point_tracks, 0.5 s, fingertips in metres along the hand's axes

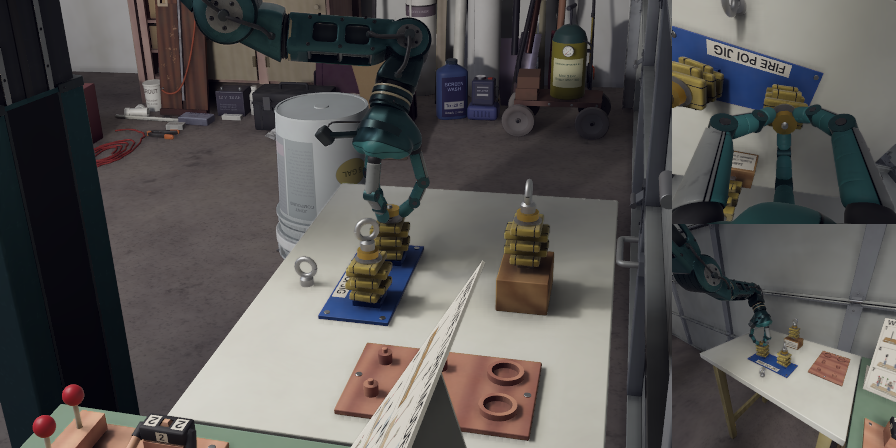R 81 -24 1377, 5 90 42, 51 -39 77, 23, tips 0 -20 152, 18 10 152, -17 10 152. Base. Camera 647, -5 -91 -42
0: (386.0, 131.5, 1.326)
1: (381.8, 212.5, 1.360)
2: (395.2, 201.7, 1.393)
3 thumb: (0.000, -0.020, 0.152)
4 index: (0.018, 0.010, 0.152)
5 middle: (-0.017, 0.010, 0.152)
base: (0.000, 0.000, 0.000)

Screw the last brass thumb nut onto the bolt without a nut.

0: (384.6, 131.9, 1.326)
1: (378.7, 207.5, 1.378)
2: (397.7, 207.5, 1.373)
3 thumb: (0.000, -0.010, 0.148)
4 index: (0.005, 0.004, 0.146)
5 middle: (-0.004, 0.002, 0.145)
